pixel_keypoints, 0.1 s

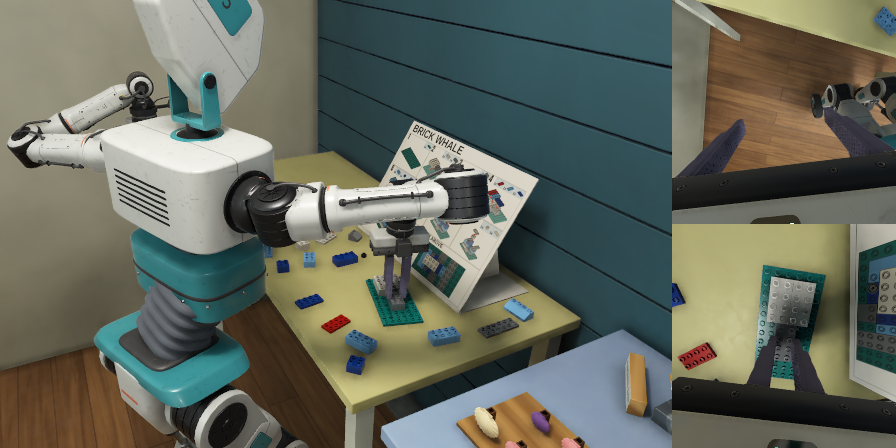R 143 164 1338, -1 89 45, 99 -6 15, 24. L -506 -126 1547, -1 89 45, 76 30 -58, 128. Base. Camera 1569, 1 -89 -45

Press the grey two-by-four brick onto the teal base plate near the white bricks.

R560547506553611507561611504 L313369501335441501305421500 B500500500
